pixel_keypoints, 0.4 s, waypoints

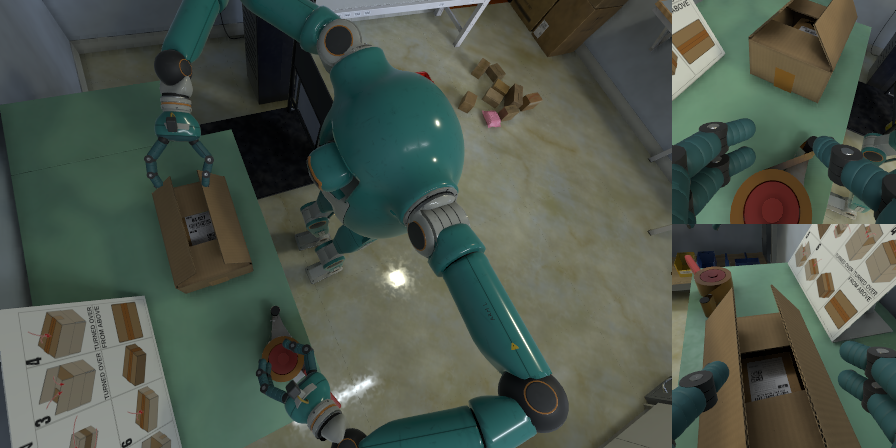R -350 -99 715, -3 98 21, -94 5 -34, 80, tips 0 -49 145, 12 48 146, -12 48 146. L -123 279 664, -64 -41 65, 71 -64 29, 41, tips 0 30 146, 12 -29 147, -12 -28 147. Base. Camera 931, 21 -33 -92

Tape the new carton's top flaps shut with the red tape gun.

R345359502373442499322440499t500500500i500500500m500500500 L482771506461686507436722503t500501500i500499500m500499500 B500500500
